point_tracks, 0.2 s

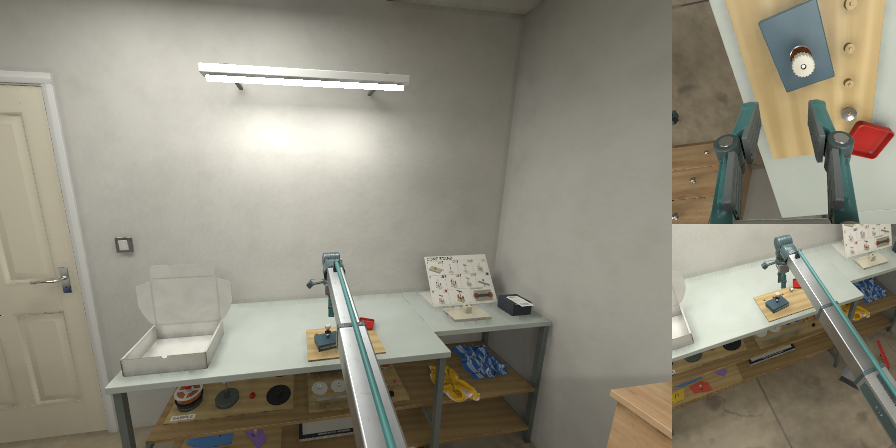R -21 377 1119, 0 98 18, -2 -18 98, 40. Base. Camera 765, 0 -98 -18
0: (330.1, 283.5, 1.098)
1: (330.2, 312.9, 1.090)
2: (330.2, 305.9, 1.149)
base: (0.000, 0.000, 0.000)

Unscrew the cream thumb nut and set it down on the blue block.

0: (328.5, 282.2, 1.123)
1: (327.4, 310.8, 1.116)
2: (329.8, 304.1, 1.174)
